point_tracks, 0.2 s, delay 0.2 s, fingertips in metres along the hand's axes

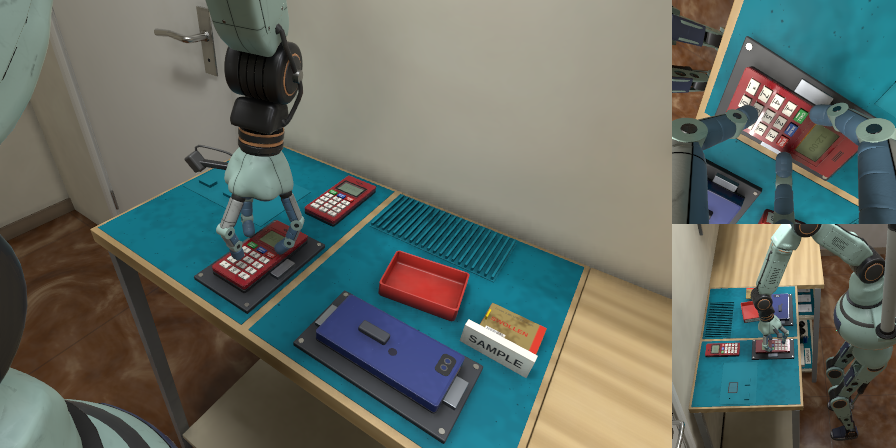R -121 26 649, -14 85 50, 57 -35 75, 56, tips 0 -36 146, 31 18 147, -31 18 146. Base. Camera 471, 4 -79 -61
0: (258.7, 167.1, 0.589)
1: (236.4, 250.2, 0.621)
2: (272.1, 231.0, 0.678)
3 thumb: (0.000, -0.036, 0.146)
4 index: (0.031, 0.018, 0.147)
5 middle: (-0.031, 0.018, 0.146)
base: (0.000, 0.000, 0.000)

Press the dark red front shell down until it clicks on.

0: (260.7, 166.7, 0.592)
1: (239.2, 248.7, 0.625)
2: (272.0, 231.5, 0.678)
3 thumb: (0.000, -0.035, 0.146)
4 index: (0.030, 0.018, 0.146)
5 middle: (-0.030, 0.017, 0.146)
